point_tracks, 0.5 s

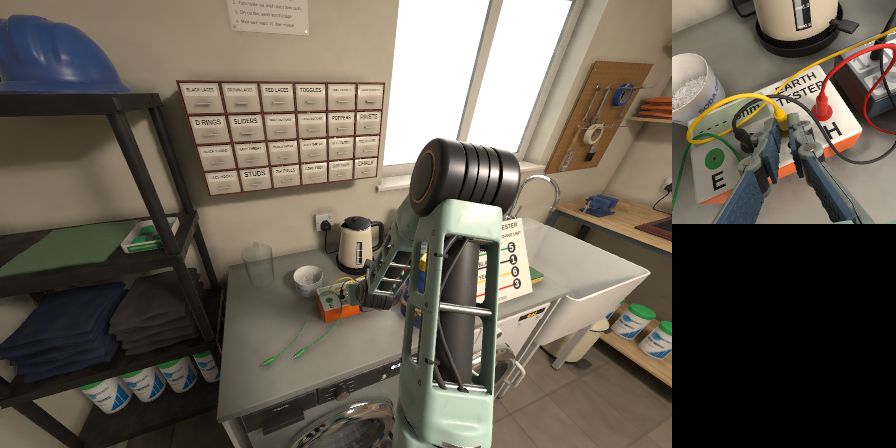R 65 237 823, -10 26 96, 99 -8 13, 11. Base. Camera 1605, 0 -87 -49
0: (360.9, 291.5, 0.707)
1: (349.3, 291.1, 0.821)
2: (358.0, 290.1, 0.825)
base: (0.000, 0.000, 0.000)

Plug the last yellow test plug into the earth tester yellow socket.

0: (360.9, 291.0, 0.709)
1: (350.9, 291.0, 0.822)
2: (356.5, 290.4, 0.825)
